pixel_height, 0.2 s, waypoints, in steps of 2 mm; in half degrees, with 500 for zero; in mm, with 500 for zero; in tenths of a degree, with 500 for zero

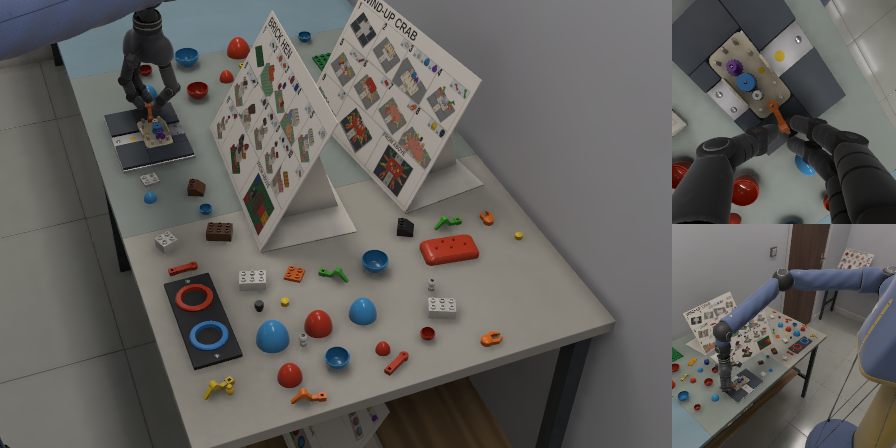R -397 1155 1733, -8 100 0, -93 -8 36, 13, tips 0 -19 176, 15 17 178, -15 17 178. Base. Camera 1999, 1 66 75, 100 -1 0

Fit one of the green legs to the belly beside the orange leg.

R149096425500500500501t500500500i500500500m500500500 B500500500
